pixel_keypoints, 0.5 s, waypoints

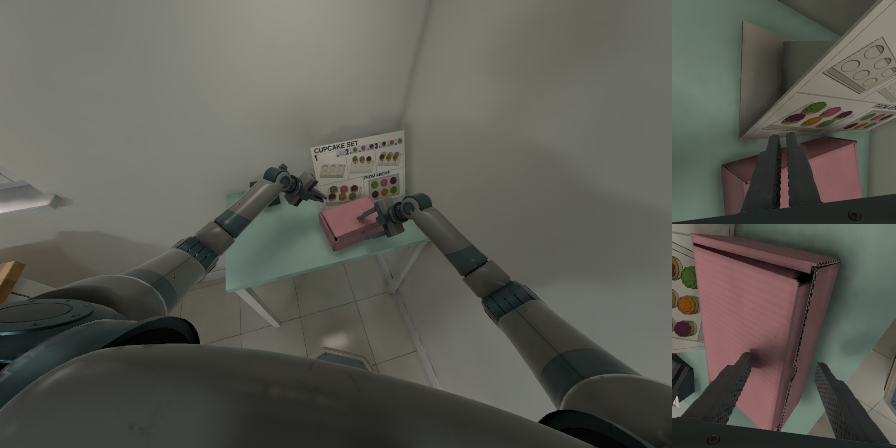R 113 13 889, -50 26 83, 36 93 -8, 75. L -58 -110 950, 51 14 85, 66 -69 -29, 8. Base. Head 11 54. Camera 825, 0 -58 -82

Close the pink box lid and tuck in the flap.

R548498519523494516531523520 L447474457462458469459472475 B500500500 E499500
